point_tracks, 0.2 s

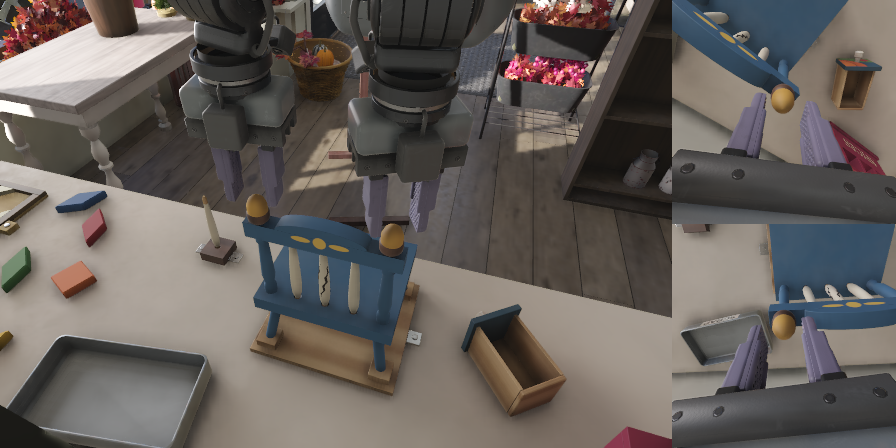R -90 -40 472, 0 73 68, 98 14 -15, 36. L 61 -7 432, 0 73 68, 99 -11 12, 36. Base. Camera 587, -1 -73 -68
0: (235.7, 83.5, 0.390)
1: (229.4, 184.0, 0.476)
2: (277.6, 190.2, 0.468)
10: (408.7, 107.5, 0.351)
11: (421.9, 213.3, 0.436)
12: (368.2, 219.5, 0.429)
base: (0.000, 0.000, 0.000)

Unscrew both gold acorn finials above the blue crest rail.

0: (239.0, 101.2, 0.404)
1: (232.7, 195.6, 0.490)
2: (278.6, 203.7, 0.479)
10: (403.7, 128.4, 0.365)
11: (417.7, 227.7, 0.449)
12: (365.1, 232.2, 0.444)
